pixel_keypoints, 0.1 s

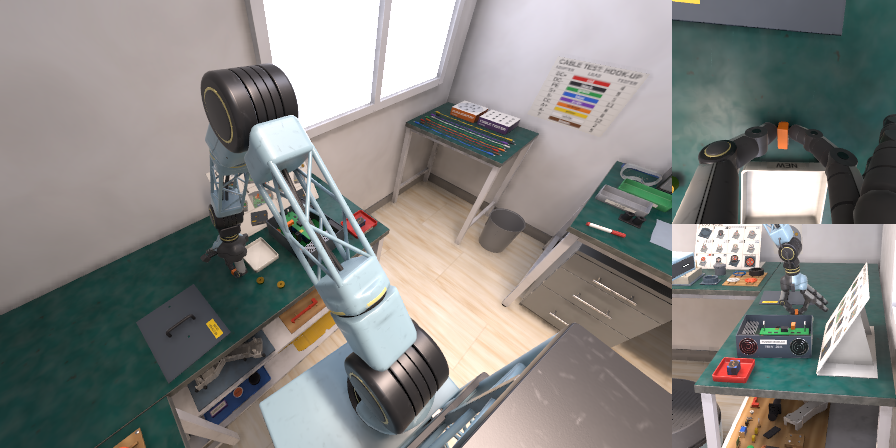R -382 172 986, -17 73 66, -72 -55 43, 14, tips 0 -21 176, 30 125 157, 0 16 178, -30 125 157. Camera 862, 0 -69 -73

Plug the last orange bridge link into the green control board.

R395535500400570502397563497t500504500i500500500m500497500r500500500
